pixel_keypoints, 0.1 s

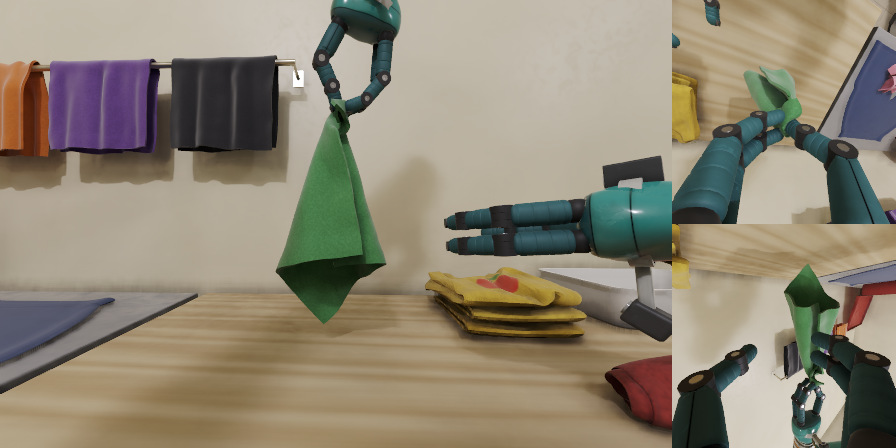R 152 9 305, -63 9 77, -77 0 -63, 59, tips 0 -39 145, 12 38 147, -12 38 146. L 10 -157 374, -26 96 7, -95 -24 -21, 0, tips 0 9 145, 12 -7 145, -12 -7 145. Base. Head 6 0. Camera 956, 0 -100 0

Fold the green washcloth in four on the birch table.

R806495501658510505622513495t500500500i500500500m500500500 L535186511497315496511324495t500488494i500508497m500508496 B500500500
